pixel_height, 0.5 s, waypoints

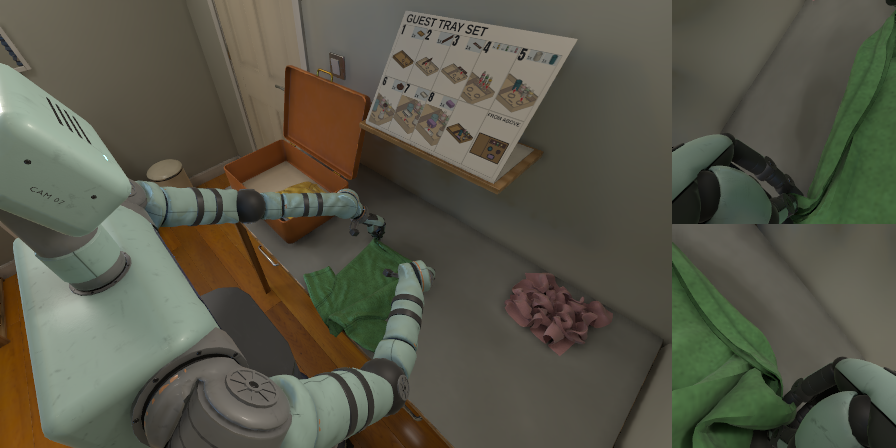R 205 826 512, 1 100 0, 69 -1 73, 0, tips 13 41 100, 19 47 104, 3 42 101. L 81 808 709, -1 100 0, -96 -1 -29, 0, tips 13 -46 100, 18 -50 106, 4 -35 99. Base. Camera 836, -5 72 69, 100 7 0

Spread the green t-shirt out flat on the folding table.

R421287007500500501500t505525484i498476488m500495498 L375236028500500500500t505476482i498529485m500501499 B500500500
